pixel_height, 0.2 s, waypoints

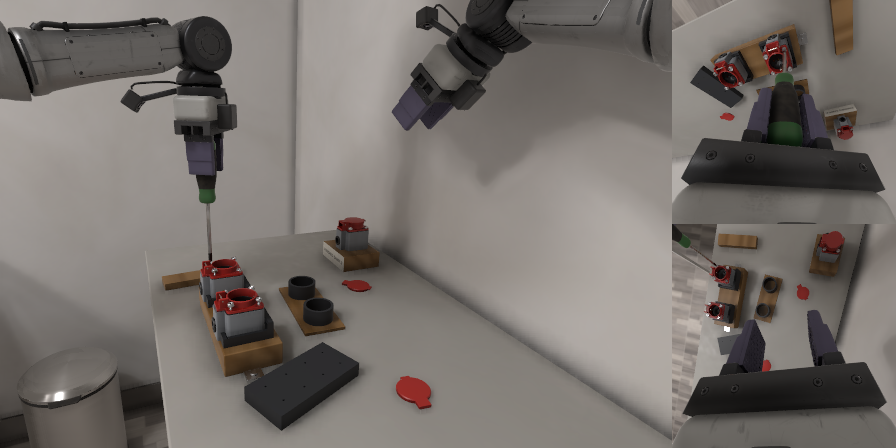R 121 26 642, -48 74 47, 70 -1 72, 50. L -199 116 653, 1 100 0, 6 0 100, 29. Base. Camera 372, 1 30 95, 100 -4 0

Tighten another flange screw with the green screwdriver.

R416114346 L206163257500461500471 B500500500
